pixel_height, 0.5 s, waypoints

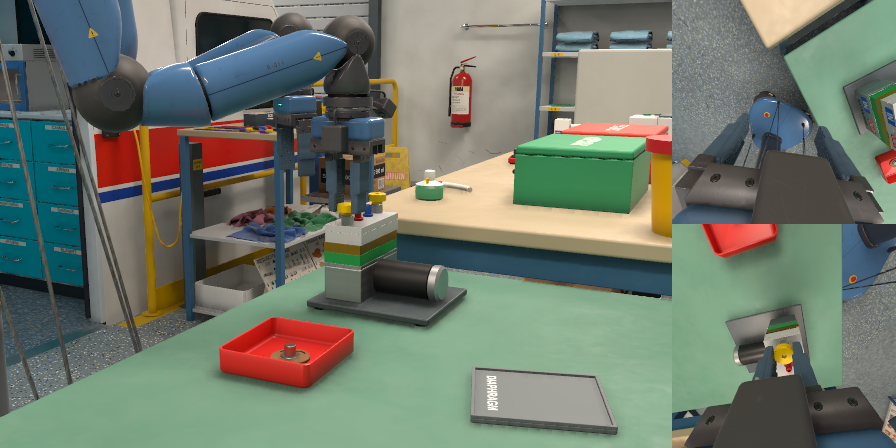R 17 190 1076, 0 100 1, -87 0 50, 25. L -70 169 1334, 3 100 0, 38 -1 -93, 94. Base. Camera 347, 0 20 98, 100 0 0

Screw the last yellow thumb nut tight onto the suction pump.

R347203156500499500511 L295165178
